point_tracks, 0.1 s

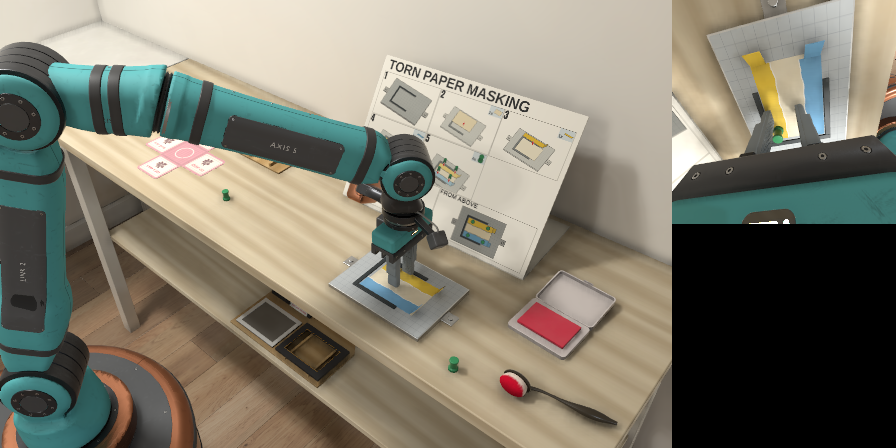R 115 87 1133, 4 78 63, -66 49 -57, 31. Camera 808, -4 -78 -63
0: (401.9, 219.1, 1.058)
1: (408.8, 264.6, 1.147)
2: (391.4, 280.0, 1.118)

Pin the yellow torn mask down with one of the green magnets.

0: (405.0, 214.1, 1.069)
1: (411.5, 259.6, 1.158)
2: (394.2, 274.7, 1.129)
